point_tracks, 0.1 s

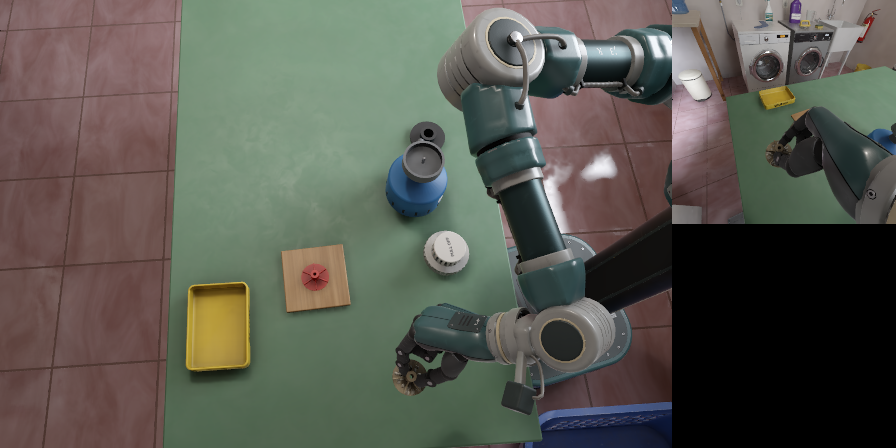R 103 198 718, -31 69 66, -80 -56 22, 2, tips 15 35 124, 16 58 125, 7 45 63, -10 42 56, -22 42 51. Base. Camera 915, 0 -35 -94
0: (453.2, 321.0, 0.639)
1: (419.3, 377.2, 0.715)
2: (405.8, 366.9, 0.720)
3: (0.015, 0.035, 0.124)
4: (0.016, 0.058, 0.125)
5: (0.007, 0.045, 0.063)
6: (-0.010, 0.042, 0.056)
7: (-0.022, 0.042, 0.051)
base: (0.000, 0.000, 0.000)

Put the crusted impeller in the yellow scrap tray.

0: (410.7, 313.1, 0.661)
1: (381.9, 368.1, 0.737)
2: (370.0, 359.1, 0.742)
3: (0.015, 0.042, 0.121)
4: (0.017, 0.051, 0.123)
6: (-0.011, 0.042, 0.056)
7: (-0.021, 0.042, 0.051)
